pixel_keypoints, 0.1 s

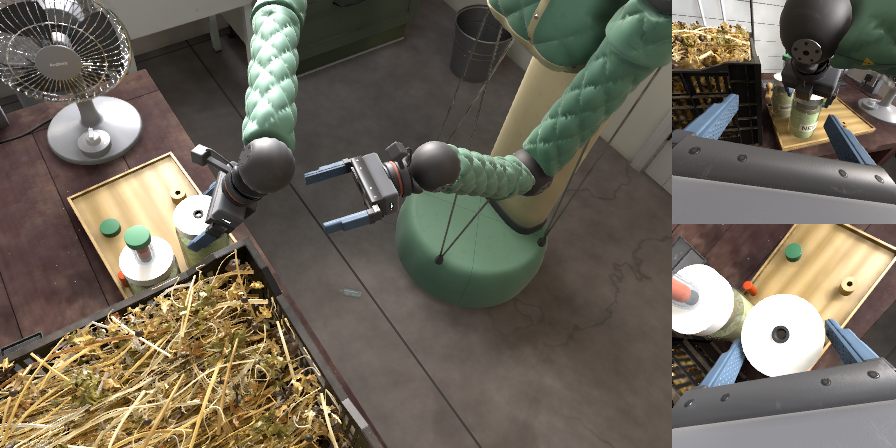R -241 -7 1009, -64 40 65, 8 -81 58, 100. L -25 -38 947, -95 29 -11, -30 -71 63, 110. Base. Camera 1771, 6 -56 -82

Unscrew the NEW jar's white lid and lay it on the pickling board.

R393442491357532498373452498 L534439528460431528481513531 B500500500
